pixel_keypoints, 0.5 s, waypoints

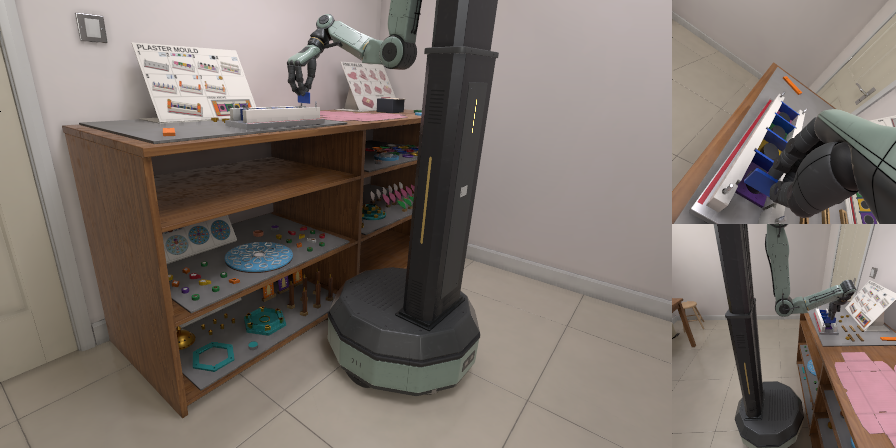R -124 -496 1440, -5 94 33, -75 18 -64, 0, tips 20 45 149, 31 63 151, 8 65 150, -13 51 67. Base. Camera 1045, 2 -94 -35

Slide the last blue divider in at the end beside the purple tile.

R468250500469302500465302500t501511497i498494498m500497499r500499501
